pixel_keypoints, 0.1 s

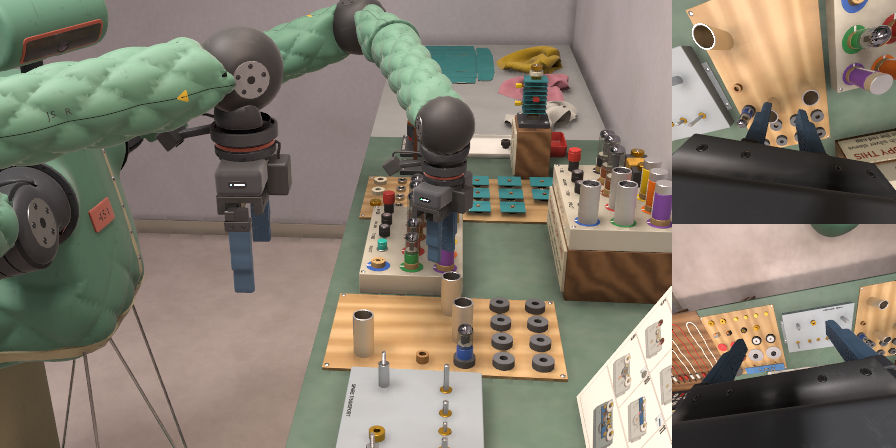R -91 34 987, 3 91 42, 7 -42 90, 110. L 169 40 1435, 2 90 43, 58 -36 73, 35. Base. Camera 793, -3 -91 -42

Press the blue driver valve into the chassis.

R410393500407588500426507500 L617461470624558470604577471 B500500500
